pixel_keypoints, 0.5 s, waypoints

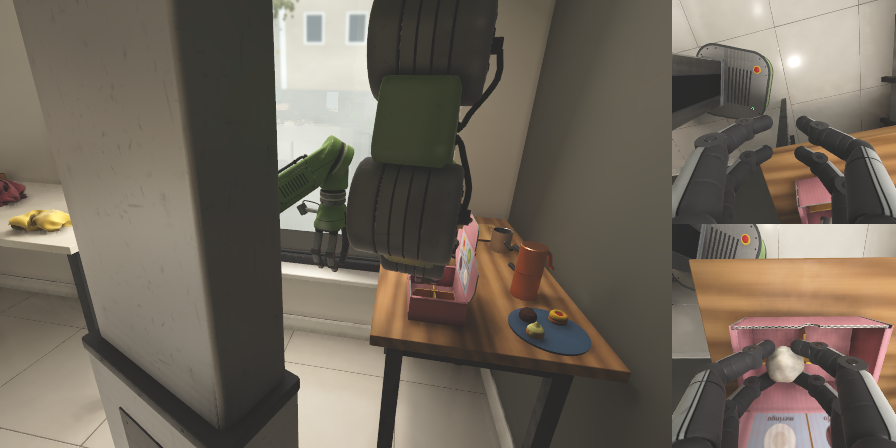R 223 129 851, -2 94 35, 17 -34 92, 15, tips 19 -16 146, 18 15 146, -18 16 146, -18 -15 146. L -11 91 832, -2 94 35, 42 -31 85, 23, tips 18 20 146, 18 -20 146, -18 -20 147, -18 20 147. Base. Camera 1308, 3 -93 -35

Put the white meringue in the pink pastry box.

R592517505587587509587579500t500501500i500498499m500497499r500504499 L496485500t500500500i500500500m500500500r500500500 B500500500
